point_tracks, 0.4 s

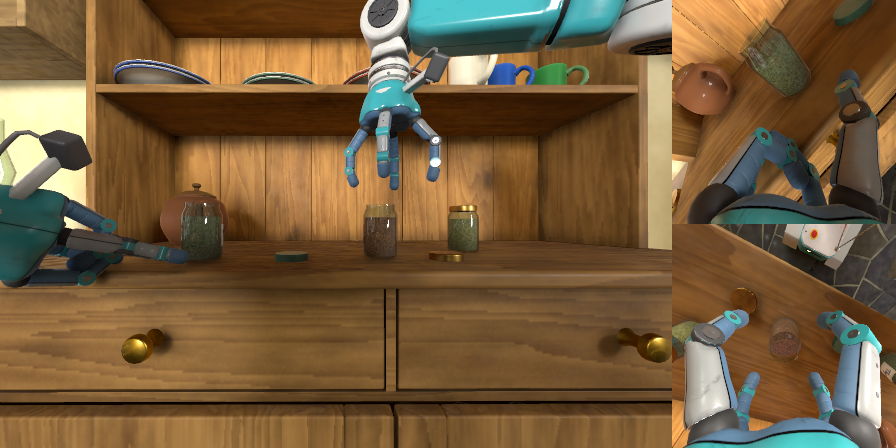R 78 -69 341, 1 100 -1, -94 1 35, 96, tips 0 -56 123, 53 0 123, 0 53 123, -53 0 123. L -244 39 276, 28 35 89, 96 -4 -29, 93, tips 0 76 122, -16 0 76, 0 -30 123, 14 0 95. Head -3 0. Camera 911, 0 -100 0
0: (388.1, 93.4, 0.342)
1: (431.9, 172.2, 0.320)
2: (350.7, 178.7, 0.361)
3: (0.000, -0.056, 0.123)
4: (0.053, 0.000, 0.123)
5: (0.000, 0.053, 0.123)
6: (-0.053, 0.000, 0.123)
10: (-50.8, 217.9, 0.169)
11: (163.4, 255.6, 0.260)
12: (95.8, 255.9, 0.292)
13: (0.000, 0.076, 0.122)
14: (-0.016, 0.000, 0.076)
15: (0.000, -0.030, 0.123)
16: (0.014, 0.000, 0.095)
head: (-0.046, -0.001)

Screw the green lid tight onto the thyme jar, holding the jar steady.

0: (324.9, 110.1, 0.347)
1: (348.8, 187.0, 0.309)
2: (306.7, 194.5, 0.383)
3: (0.000, -0.048, 0.123)
4: (0.043, 0.000, 0.123)
5: (0.000, 0.043, 0.123)
6: (-0.043, 0.000, 0.123)
10: (-44.5, 228.3, 0.172)
11: (164.8, 261.3, 0.264)
12: (97.8, 261.4, 0.296)
14: (-0.017, 0.000, 0.079)
16: (0.020, 0.000, 0.080)
head: (-0.046, 0.000)
